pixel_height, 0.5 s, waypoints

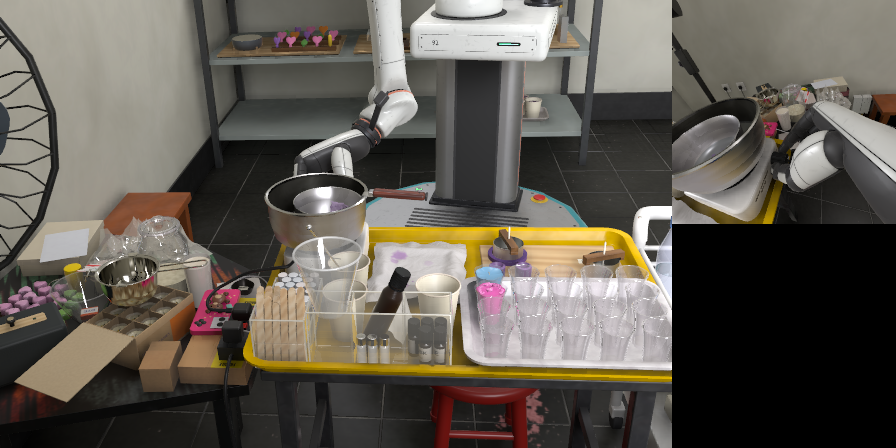R -65 611 1271, -9 69 -72, -99 -1 12, 9, tips 22 45 177, 22 86 178, 9 63 89, -14 60 80, -31 59 72. Base. Camera 661, -2 44 90, 100 5 0

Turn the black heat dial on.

R316216049496499462491t501513496i502486496m500501499r500501500l500500500 B500500500
